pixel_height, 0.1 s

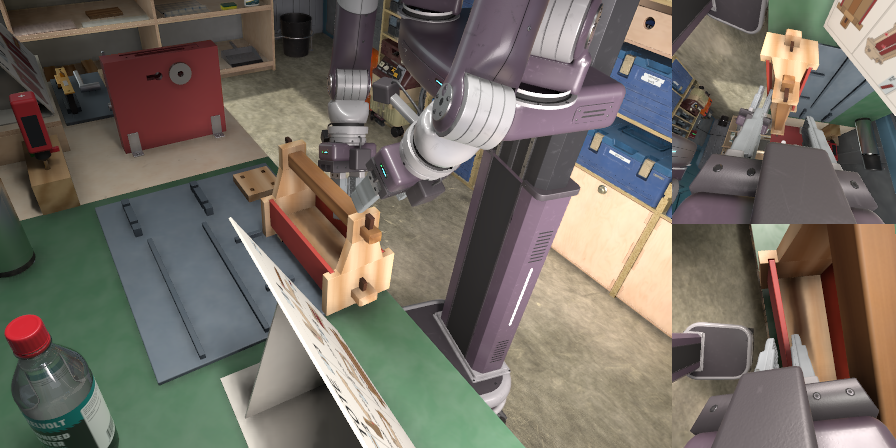R 42 563 725, 3 87 -48, -83 -25 -50, 22. L 77 408 567, -29 82 49, -87 -1 -50, 56. Camera 656, 3 63 77, 100 -4 0

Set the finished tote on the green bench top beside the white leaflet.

R346198114502500496500 L369187242492499495500
